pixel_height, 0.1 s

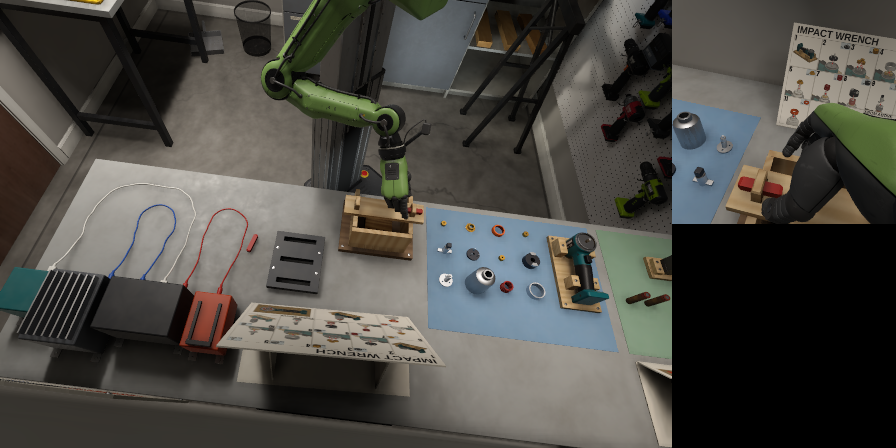R 242 768 474, 42 90 -8, -21 0 -98, 35, tips 15 12 124, 15 81 125, 6 43 74, -10 40 66. Base. Camera 940, 7 88 47, 100 -7 0

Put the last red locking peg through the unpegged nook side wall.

R396204185501516500501t500500500i500500500m500500500r500500500
